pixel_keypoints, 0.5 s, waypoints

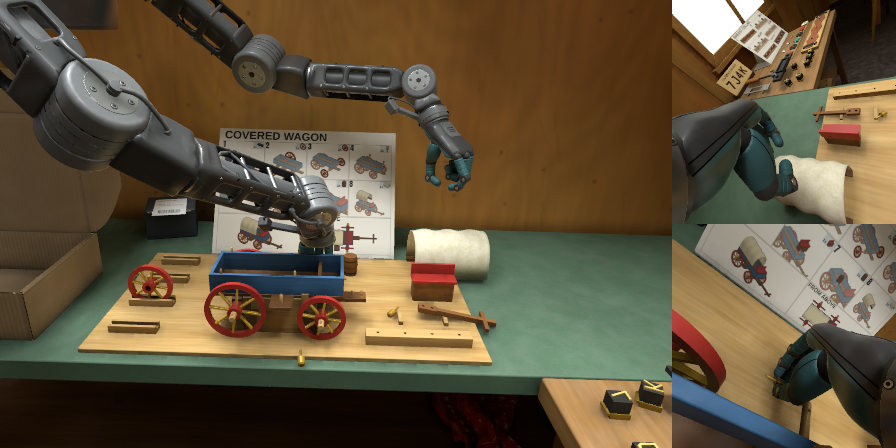R -45 112 969, 2 93 36, 6 -36 93, 9, tips 15 35 125, 24 59 126, 6 58 125, -10 40 66. L 221 -69 987, -3 93 35, -63 -29 72, 11, tips 17 -29 106, 18 -65 107, 6 -43 74, -10 -40 66. Base. Camera 1308, 3 -93 -37

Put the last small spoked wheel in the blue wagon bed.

R475499500476586504477579496t501513496i499493498m500495498r500500497 L613361500602447498612450502t500500500i500500500m500500500r500500500 B500500500
